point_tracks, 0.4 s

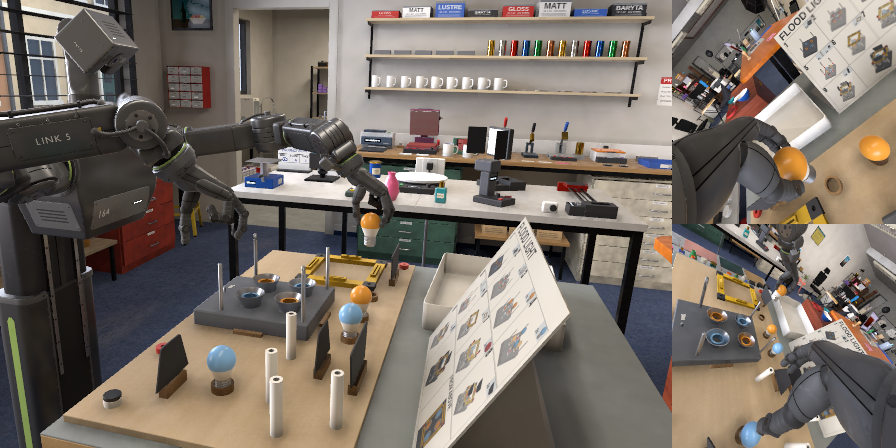R -196 16 801, -2 97 26, 87 -11 47, 68, tips 13 -1 105, 20 80 105, 5 79 105, -8 34 55, -18 33 50. L 78 -6 1113, -2 97 26, -98 -8 20, 38, tips 13 -13 104, 20 -63 106, 5 -63 105, -9 -35 47, -18 -35 43. Base. Camera 476, 3 -97 -26
0: (207.9, 157.3, 0.770)
1: (182.7, 236.3, 0.781)
2: (237.8, 229.9, 0.822)
3: (0.013, -0.001, 0.105)
4: (0.020, 0.080, 0.105)
5: (0.005, 0.079, 0.105)
6: (-0.008, 0.034, 0.055)
7: (-0.018, 0.033, 0.050)
10: (372.5, 165.8, 1.082)
11: (357.3, 219.1, 1.119)
12: (383.4, 221.1, 1.107)
13: (0.013, -0.013, 0.104)
14: (0.020, -0.063, 0.106)
15: (0.005, -0.063, 0.105)
16: (-0.009, -0.035, 0.047)
17: (-0.018, -0.035, 0.043)
base: (0.000, 0.000, 0.000)

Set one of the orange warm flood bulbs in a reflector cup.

0: (207.7, 157.3, 0.770)
1: (182.7, 236.3, 0.781)
2: (237.6, 229.9, 0.822)
3: (0.013, 0.000, 0.104)
7: (-0.017, 0.033, 0.050)
10: (329.3, 154.2, 1.060)
11: (318.3, 210.2, 1.086)
12: (337.7, 209.6, 1.096)
13: (0.014, -0.029, 0.102)
14: (0.019, -0.055, 0.104)
15: (0.005, -0.055, 0.103)
